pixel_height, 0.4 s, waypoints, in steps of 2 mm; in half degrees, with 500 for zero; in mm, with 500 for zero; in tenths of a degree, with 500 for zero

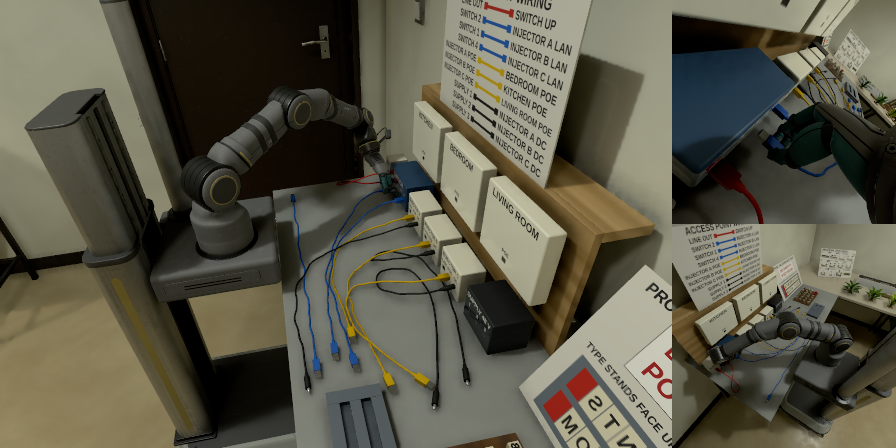R 105 659 1107, 13 99 3, 25 0 -97, 11, tips 13 27 105, 20 50 105, 5 49 105. Base. Camera 1455, -4 58 82, 100 7 0

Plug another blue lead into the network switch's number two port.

R387187398500500500489t501508498i499497499m499495498 B500500500
